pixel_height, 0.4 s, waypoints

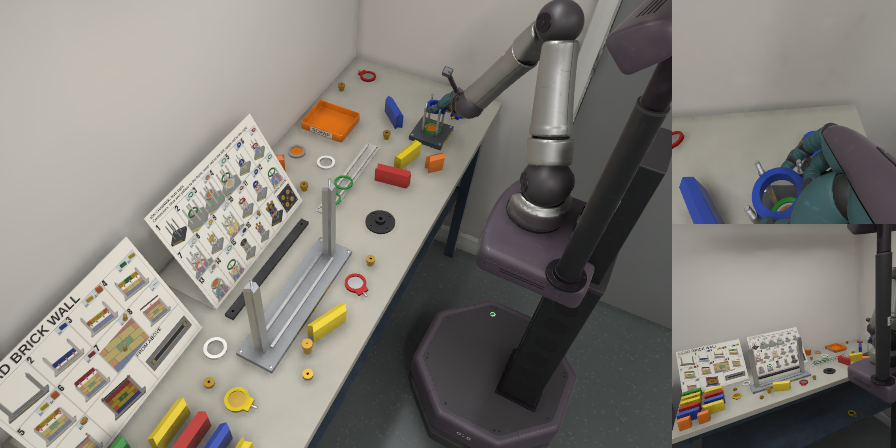R 315 1136 1455, -55 72 43, 66 6 75, 31, tips 15 14 124, 14 77 125, 7 45 63, -11 43 56, -22 41 51. Base. Camera 1258, 0 76 65, 100 0 0

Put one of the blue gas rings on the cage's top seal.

R434113089505500496485t502530493i505470492m500500500r500500500l501499501 B500500500
